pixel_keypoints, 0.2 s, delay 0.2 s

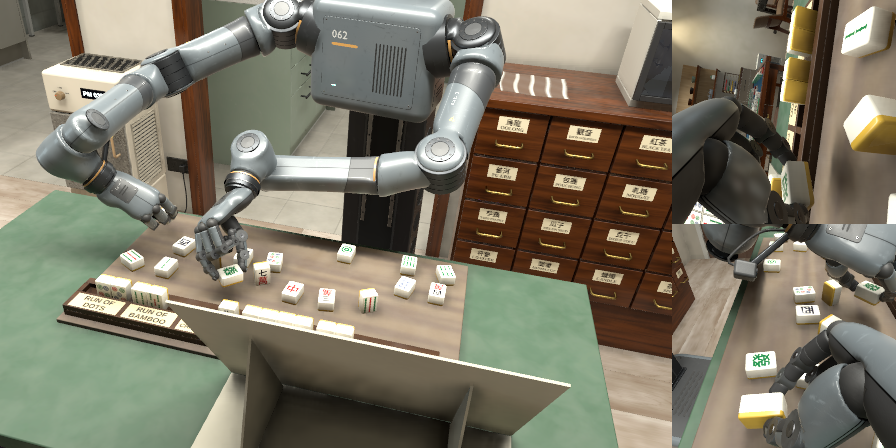R -346 -18 1147, 16 41 90, 86 39 -33, 6, tips 16 29 123, 25 61 125, 6 44 67, -13 41 59. L -188 76 1004, 27 96 -6, 73 -16 66, 20, tips 16 -20 123, 26 -70 125, 6 -44 70, -13 -40 62. Base. Camera 675, 5 -84 -53

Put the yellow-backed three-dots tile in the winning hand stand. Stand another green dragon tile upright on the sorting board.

R297394485317459471323466470t503512497i499490495m500501497r500501499 L389451467410550483398556492t502487497i499512497m500500496r500500496 B500500500
